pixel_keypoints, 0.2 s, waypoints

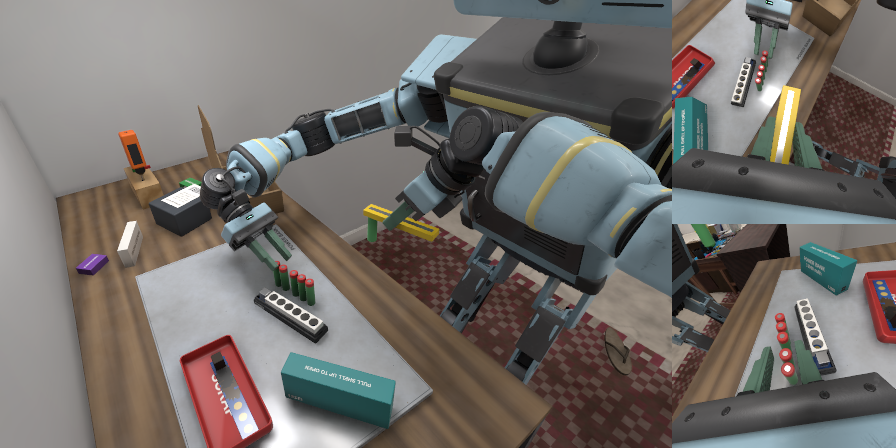R -121 76 769, 67 73 -11, -61 46 -64, 31. L 104 -11 622, -44 48 76, 62 -46 64, 24. Base. Camera 591, -3 -82 -57

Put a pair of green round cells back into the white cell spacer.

R409505519452556520436575520 L604430499564483495553496505 B500500500
